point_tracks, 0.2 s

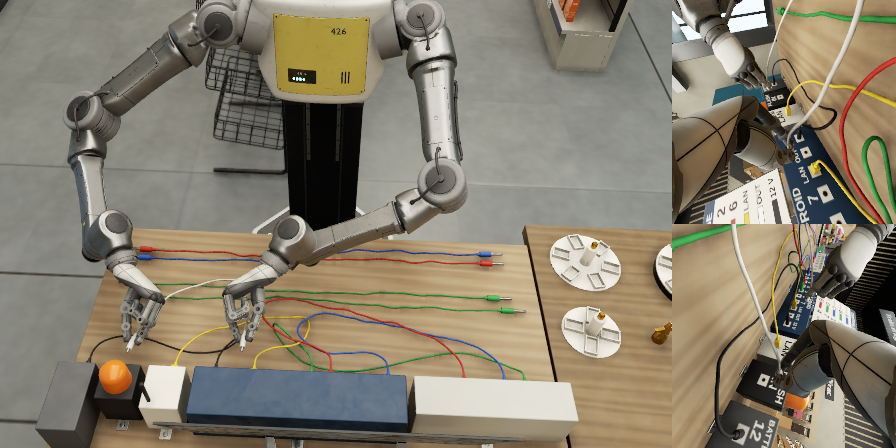R -420 235 1312, -21 95 -22, 98 18 -12, 0, tips 16 38 135, 18 60 136, 7 49 67, -11 47 60. L -193 230 1313, 2 97 -24, 100 -1 4, 0, tips 17 -40 135, 23 -61 136, 7 -48 68, -11 -47 60. Base. Camera 1246, 3 -65 -76
0: (149.0, 279.5, 1.338)
1: (128.9, 334.6, 1.313)
2: (138.1, 336.6, 1.311)
3: (0.016, 0.038, 0.135)
4: (0.018, 0.060, 0.136)
5: (0.007, 0.049, 0.067)
6: (-0.011, 0.047, 0.060)
10: (243.1, 276.5, 1.341)
11: (247.1, 333.6, 1.313)
12: (237.5, 333.7, 1.312)
13: (0.017, -0.040, 0.135)
14: (0.023, -0.061, 0.136)
15: (0.007, -0.048, 0.068)
16: (-0.011, -0.047, 0.060)
base: (0.000, 0.000, 0.000)

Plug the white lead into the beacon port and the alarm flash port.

0: (141.4, 283.8, 1.339)
1: (127.4, 340.5, 1.313)
2: (136.8, 341.4, 1.312)
3: (0.013, 0.060, 0.126)
4: (0.021, 0.037, 0.127)
5: (0.007, 0.049, 0.068)
6: (-0.011, 0.046, 0.061)
10: (238.3, 283.4, 1.335)
11: (238.9, 341.2, 1.307)
12: (229.2, 340.8, 1.307)
13: (0.018, -0.062, 0.127)
14: (0.021, -0.040, 0.127)
16: (-0.011, -0.046, 0.060)
base: (0.000, 0.000, -0.001)
